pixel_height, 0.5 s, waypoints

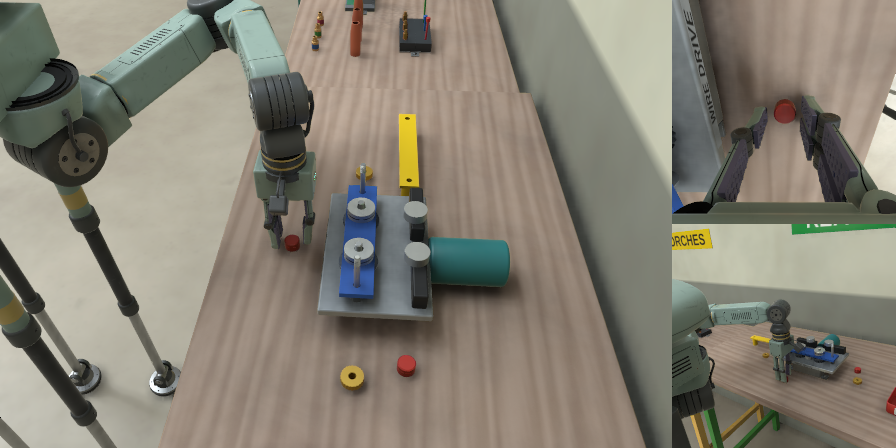R -80 636 616, 0 100 0, -100 0 8, 37. Base. Camera 670, -1 71 71, 100 1 0

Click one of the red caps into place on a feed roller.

R291236022500500500479 B500500500
